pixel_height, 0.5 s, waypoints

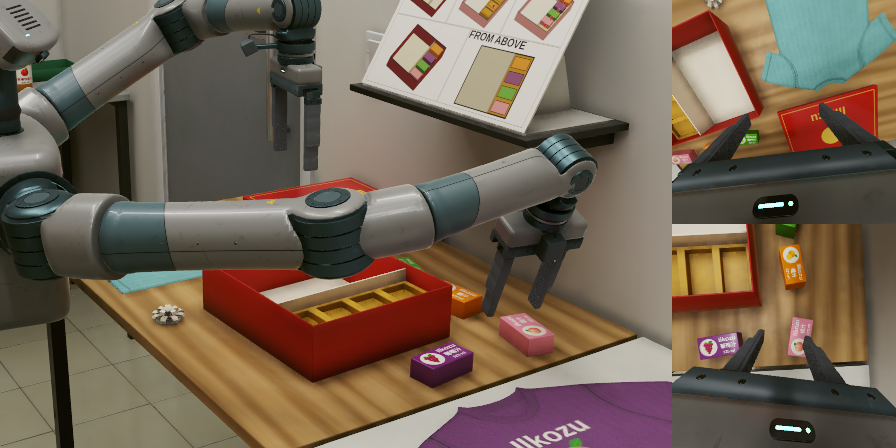R 280 631 1445, -15 93 33, 92 1 39, 72. L -65 501 1797, 0 100 0, -43 0 90, 128. Base. Camera 714, 1 33 94, 100 -2 0

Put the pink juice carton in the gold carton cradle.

R524305061499501499500 L294152212500500500500 B500500500
